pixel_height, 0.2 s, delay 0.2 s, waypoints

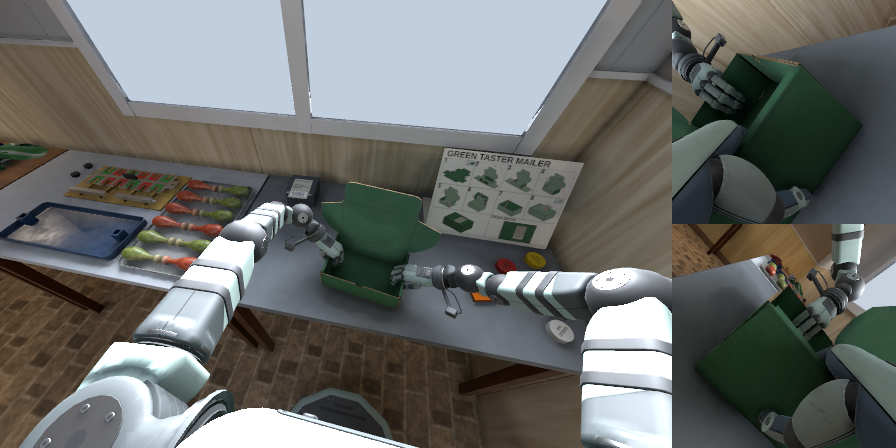R 196 670 331, -31 94 13, -86 -34 37, 14, tips 13 29 102, 18 54 105, 4 56 105, -10 58 101. L -13 678 413, 7 100 -3, -89 7 46, 4, tips 12 -26 104, 17 -42 105, 3 -42 105, -11 -40 102. Base. Camera 697, 0 76 65, 100 0 0

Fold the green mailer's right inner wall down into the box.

R398284025495500489486t503521492i499486495m500493497r500496500 L331263015500500500496t501474489i499514493m500503498r502507496 B500500500
